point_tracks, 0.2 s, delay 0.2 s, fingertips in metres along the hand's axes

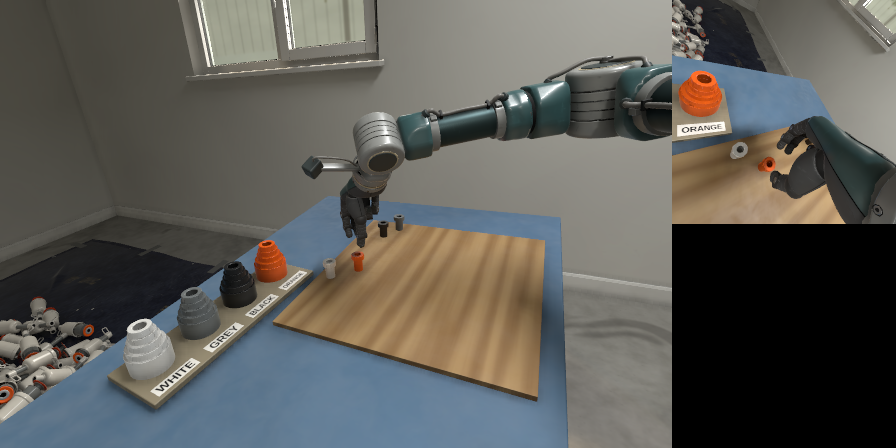R 40 22 742, 8 92 39, -24 -37 90, 33, tips 15 23 124, 24 71 126, 6 71 125, -10 40 66, -21 39 60. Base. Camera 406, -9 -91 -40
0: (351.6, 174.9, 0.695)
1: (359.7, 239.8, 0.718)
2: (351.8, 229.0, 0.766)
3 thumb: (0.015, 0.023, 0.124)
4 index: (0.024, 0.071, 0.126)
5 middle: (0.006, 0.071, 0.125)
6 ring: (-0.010, 0.040, 0.066)
7 little: (-0.021, 0.039, 0.060)
base: (0.000, 0.000, 0.000)

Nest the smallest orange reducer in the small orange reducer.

0: (352.5, 183.4, 0.701)
1: (360.6, 247.4, 0.724)
2: (353.0, 236.3, 0.772)
3 thumb: (0.014, 0.023, 0.124)
6 ring: (-0.011, 0.040, 0.066)
7 little: (-0.022, 0.039, 0.060)
